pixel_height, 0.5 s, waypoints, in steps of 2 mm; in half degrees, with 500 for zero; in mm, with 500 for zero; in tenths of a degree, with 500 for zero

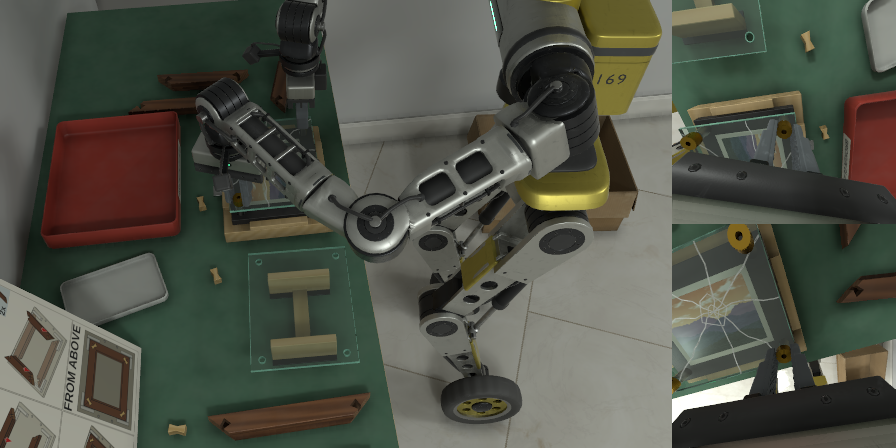R -60 900 935, 0 100 0, -4 0 100, 19. L -162 899 744, 0 100 0, -97 0 24, 19. Base. Camera 1834, 0 80 61, 100 0 0

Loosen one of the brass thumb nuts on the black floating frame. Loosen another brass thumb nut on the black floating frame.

R301117467500421500515 L237196466500420500512 B499500500
